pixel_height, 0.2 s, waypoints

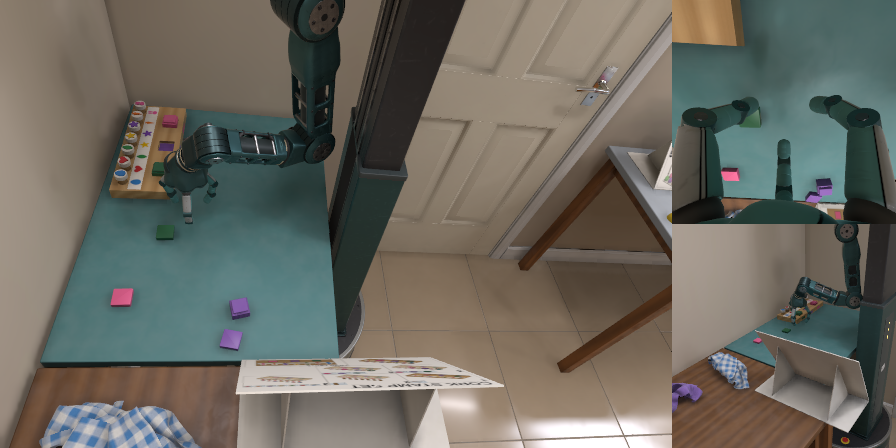R -220 847 709, -1 100 2, 93 2 -36, 68, tips 0 -42 152, 37 21 153, -37 21 153. Base. Camera 919, 13 77 63, 99 -16 0

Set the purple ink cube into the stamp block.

R197223068498480499501t500500500i500500500m500500500 B500500500
